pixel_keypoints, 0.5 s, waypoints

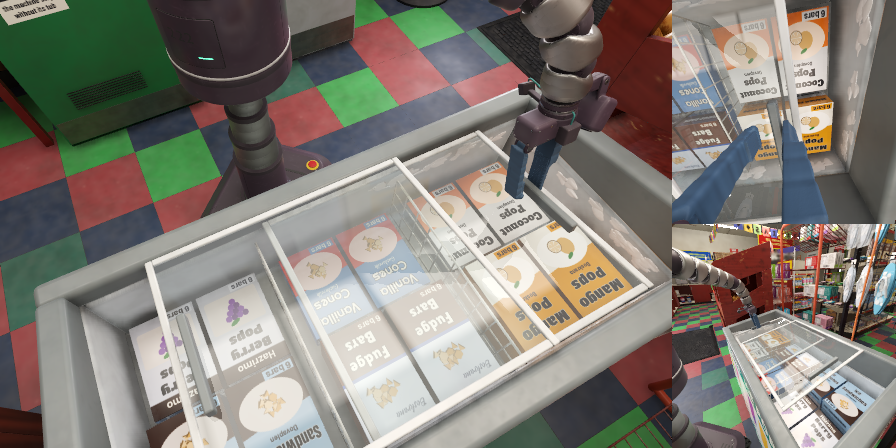R 415 -86 903, 10 66 74, 89 -40 23, 39. Camera 1540, 0 -49 -87

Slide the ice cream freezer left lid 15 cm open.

R717341461688424463713406466
